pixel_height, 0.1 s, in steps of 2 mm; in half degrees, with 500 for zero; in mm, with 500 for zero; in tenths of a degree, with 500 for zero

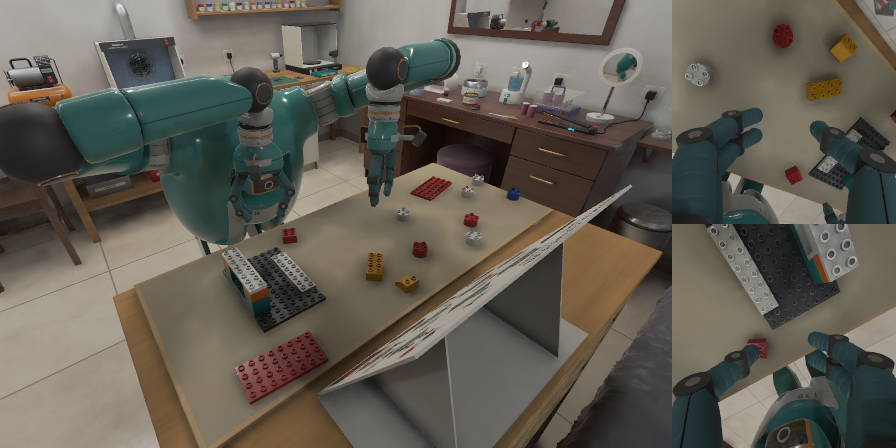R -155 367 598, -4 100 -2, -99 -5 -16, 48, tips 0 -33 146, 12 32 147, -12 32 147. L 82 347 630, -3 99 -16, -34 -16 -93, 48, tips 0 35 146, 12 -29 146, -12 -30 146. Base. Camera 1334, -1 56 83, 100 2 0

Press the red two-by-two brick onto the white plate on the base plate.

R282215466501500499501t500500500i500501500m500500500 L397183494504504499497t500497500i500498500m500498500 B500500500
